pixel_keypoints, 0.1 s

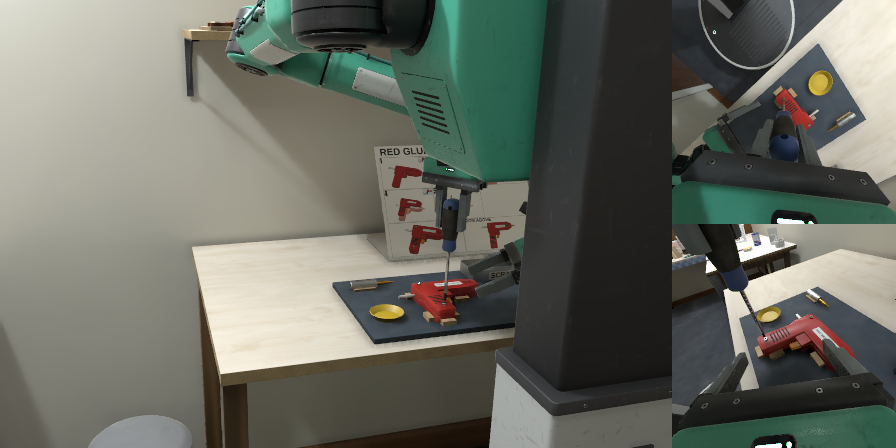R 283 110 1304, -89 42 19, 7 -29 96, 110. L 215 -2 1233, -2 95 31, -82 -20 54, 33. Base. Camera 562, 1 -96 -29

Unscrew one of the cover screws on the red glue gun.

R697544500 L618408502607499495618502509 B500500500
